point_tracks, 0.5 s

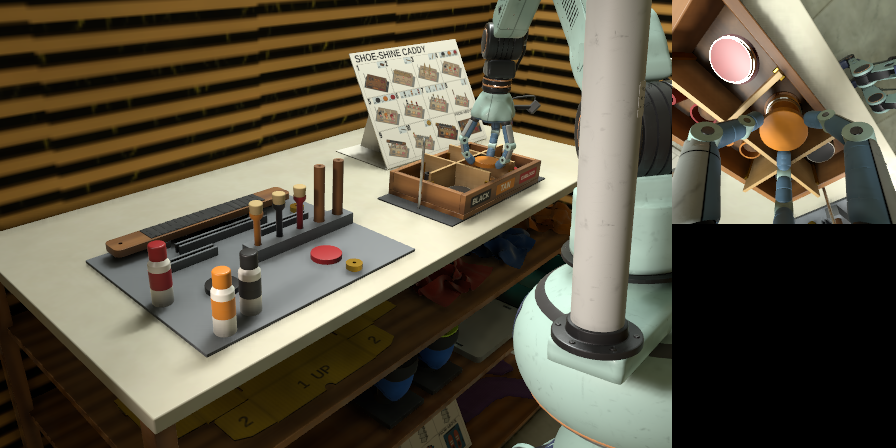R 336 -147 1359, -2 90 43, -43 38 -82, 52, tips 0 -34 147, 30 16 147, -29 17 146. Base. Camera 527, 2 -90 -43
0: (493.1, 103.6, 1.308)
1: (489.7, 152.3, 1.388)
2: (482.3, 161.7, 1.329)
3: (0.000, -0.034, 0.147)
4: (0.030, 0.016, 0.147)
5: (-0.029, 0.017, 0.146)
base: (0.000, 0.000, 0.000)

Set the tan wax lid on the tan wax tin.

0: (492.2, 107.2, 1.311)
1: (488.1, 156.6, 1.386)
2: (482.2, 164.1, 1.338)
3: (0.000, -0.030, 0.145)
4: (0.024, 0.012, 0.145)
5: (-0.023, 0.014, 0.145)
